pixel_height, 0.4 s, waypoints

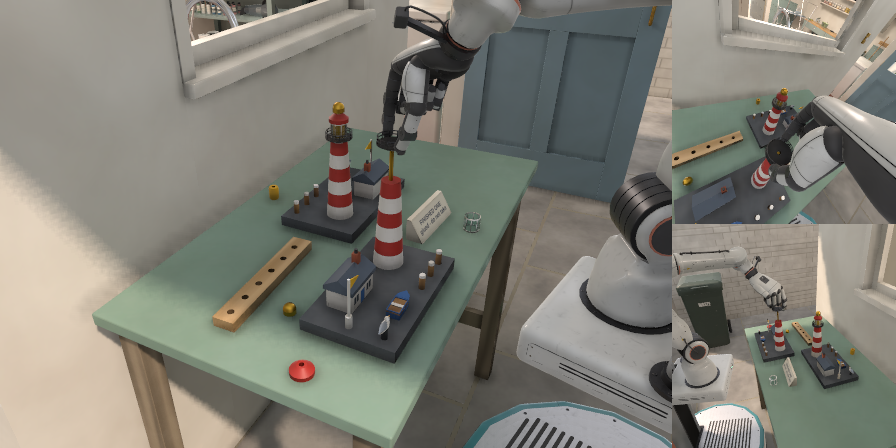R 97 372 922, -25 97 -5, -21 0 98, 32, tips 21 31 176, 21 104 177, 9 64 89, -14 61 80, -31 59 72. Base. Camera 666, -1 51 86, 100 2 0

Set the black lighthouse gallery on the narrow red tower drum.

R394143277500500500485t501512498i501488498m500500500r500500500l501500500 B500500500
